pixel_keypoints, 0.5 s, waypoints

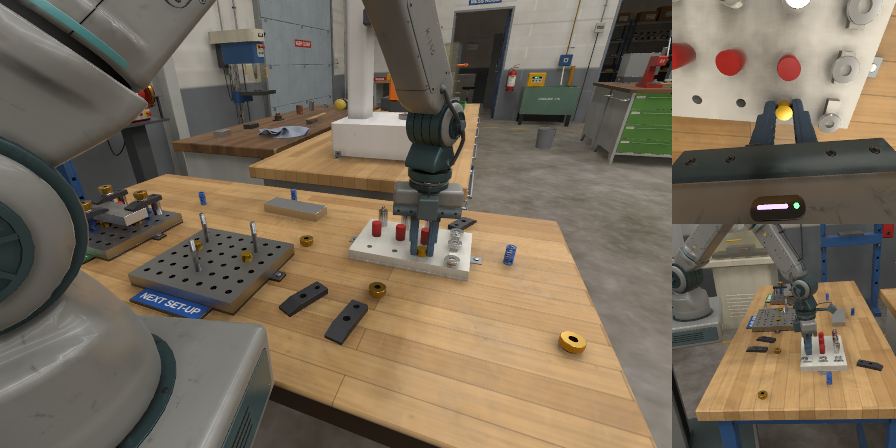R 159 44 597, 3 90 44, 98 7 -20, 18. Base. Camera 342, -3 -90 -44

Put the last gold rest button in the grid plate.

R575380444565483445577484451 B500500500
